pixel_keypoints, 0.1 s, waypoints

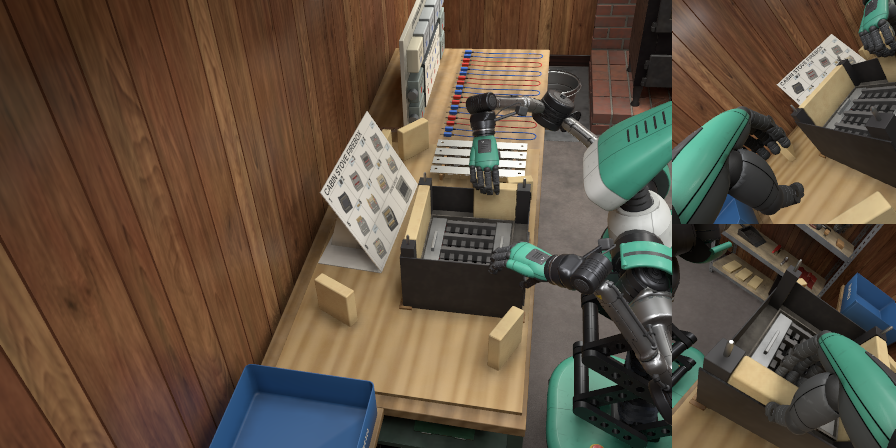R 427 -104 1855, 25 77 59, -20 63 -75, 30, tips 15 23 125, 21 68 126, 4 67 126, -12 66 122, -28 64 109. L 380 107 1478, -18 49 85, 66 70 -27, 44, tips 15 -17 124, 21 -76 125, 4 -76 125, -13 -77 122, -27 -80 109. Base. Camera 1360, -11 -77 -63

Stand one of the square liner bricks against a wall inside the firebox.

R652377497658424498657442495t500500500i500501499m500501499r500502500l500502500 L692532513687592508661560512t500502500i500499500m500499500r500499500l500499500 B500500500
